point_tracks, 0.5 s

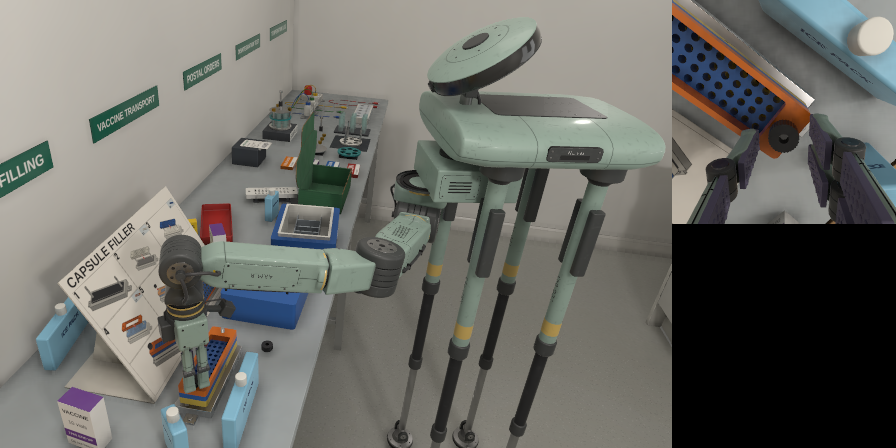R -268 276 964, -6 87 48, 48 45 -75, 40. Base. Camera 820, 6 -87 -48
0: (186.3, 320.5, 0.906)
1: (187.3, 360.3, 0.987)
2: (196.0, 381.7, 0.942)
base: (0.000, 0.000, 0.000)

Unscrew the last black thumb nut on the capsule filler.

0: (187.0, 324.8, 0.912)
1: (189.5, 368.8, 0.983)
2: (194.5, 381.1, 0.956)
